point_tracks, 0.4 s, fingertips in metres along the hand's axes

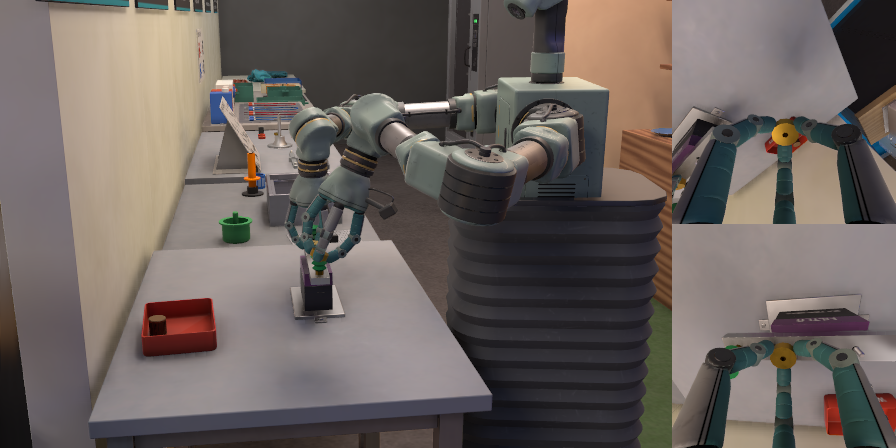R -47 38 1592, 0 93 36, -47 32 -82, 27, tips 0 -22 147, 18 10 147, -19 11 147. L -26 47 1297, -39 91 16, -10 13 -99, 24, tips 0 21 146, 17 -9 146, -18 -9 146. Base. Camera 579, -1 -96 -27
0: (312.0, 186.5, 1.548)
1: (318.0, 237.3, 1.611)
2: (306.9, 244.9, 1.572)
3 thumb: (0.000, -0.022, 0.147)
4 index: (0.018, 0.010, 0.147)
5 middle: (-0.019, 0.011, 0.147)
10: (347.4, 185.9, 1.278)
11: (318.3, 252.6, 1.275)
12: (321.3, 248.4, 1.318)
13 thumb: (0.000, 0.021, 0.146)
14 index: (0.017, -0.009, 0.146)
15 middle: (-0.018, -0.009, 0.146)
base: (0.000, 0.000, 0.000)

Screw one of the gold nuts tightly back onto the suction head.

0: (312.2, 185.6, 1.546)
1: (311.4, 234.8, 1.617)
2: (314.6, 245.7, 1.562)
3 thumb: (0.000, -0.028, 0.147)
4 index: (0.023, 0.013, 0.146)
5 middle: (-0.025, 0.014, 0.147)
10: (347.4, 185.8, 1.278)
11: (318.8, 251.8, 1.282)
12: (320.8, 249.0, 1.311)
13 thumb: (0.001, 0.006, 0.140)
14 index: (0.004, 0.002, 0.139)
15 middle: (-0.006, 0.000, 0.139)
